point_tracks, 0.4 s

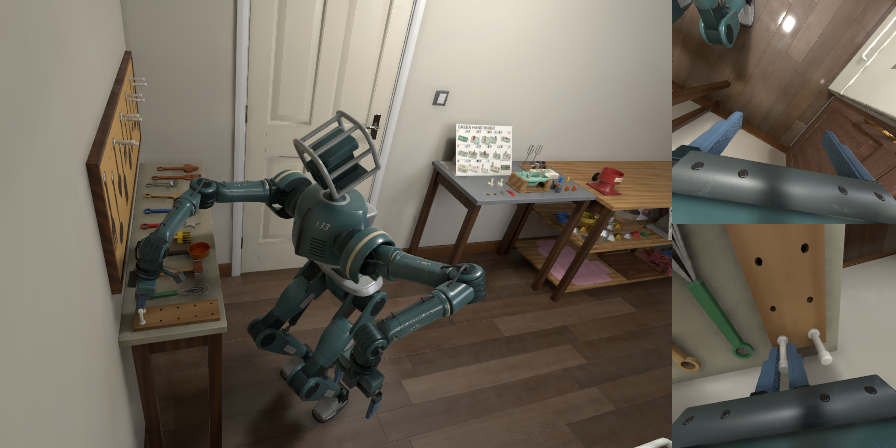R -568 235 1174, -39 81 44, 31 57 -76, 11. L 44 432 1021, -15 83 54, 64 50 -58, 110. Base. Camera 961, 15 -83 -54
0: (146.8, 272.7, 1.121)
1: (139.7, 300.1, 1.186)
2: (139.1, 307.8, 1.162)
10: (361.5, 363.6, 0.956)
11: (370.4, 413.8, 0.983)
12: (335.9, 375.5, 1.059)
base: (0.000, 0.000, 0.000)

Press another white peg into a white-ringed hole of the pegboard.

0: (147.1, 265.6, 1.110)
1: (138.8, 294.9, 1.169)
2: (138.3, 299.9, 1.154)
10: (361.6, 363.7, 0.955)
11: (370.4, 413.9, 0.983)
12: (335.9, 375.5, 1.058)
